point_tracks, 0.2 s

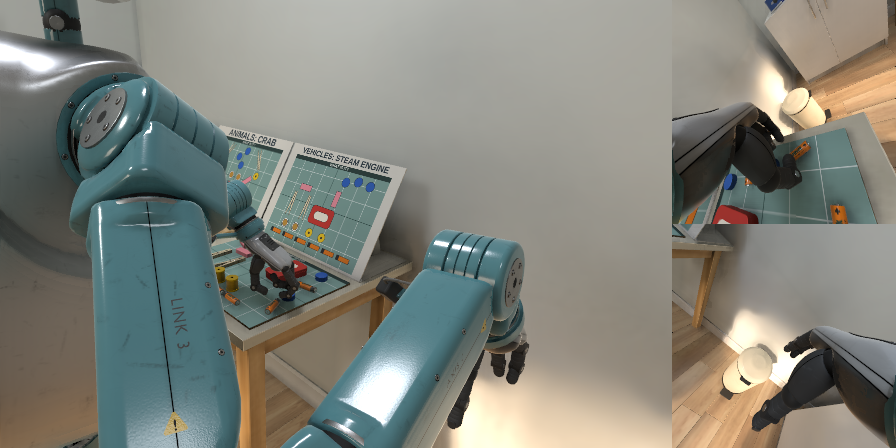R 172 198 522, -4 94 34, 71 -21 67, 96, tips 15 -12 123, 21 106 124, 4 106 125. L -131 154 930, -5 94 34, -95 -15 27, 13, tips 17 -27 106, 17 -67 107, 6 -44 74. Base. Camera 1242, 4 -94 -34
0: (497.9, 301.6, 0.481)
1: (454.8, 415.7, 0.483)
2: (503.2, 369.4, 0.561)
3: (0.015, -0.012, 0.123)
4: (0.021, 0.106, 0.124)
5: (0.004, 0.106, 0.125)
10: (272.6, 243.5, 0.889)
11: (265.5, 294.7, 0.934)
12: (280.0, 297.7, 0.925)
13: (0.017, -0.027, 0.106)
14: (0.017, -0.067, 0.107)
15: (0.006, -0.044, 0.074)
base: (0.000, 0.000, 0.000)

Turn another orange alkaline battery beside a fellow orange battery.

0: (498.1, 301.7, 0.481)
1: (455.0, 415.7, 0.484)
2: (503.4, 369.5, 0.561)
10: (272.6, 253.5, 0.896)
11: (265.6, 303.8, 0.942)
12: (280.0, 306.9, 0.933)
14: (0.017, -0.066, 0.107)
15: (0.006, -0.044, 0.075)
